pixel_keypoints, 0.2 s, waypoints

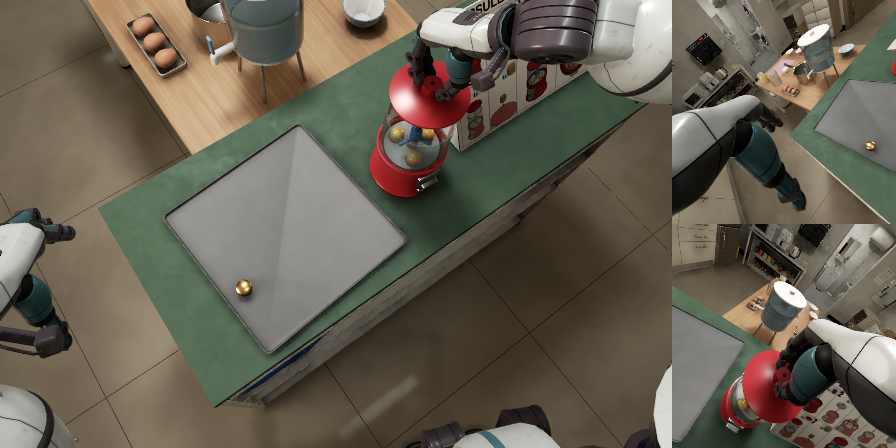R 158 -228 801, -4 36 93, -59 -76 27, 23, tips 21 36 153, 34 80 155, 9 80 155. L -356 77 639, -3 36 93, 21 92 -34, 119, tips 21 14 152, 30 -130 154, 6 -130 154. Camera 962, 3 -36 -93

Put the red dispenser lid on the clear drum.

R612213511600300512589283507t500504499i500498499m500498499 L170547500
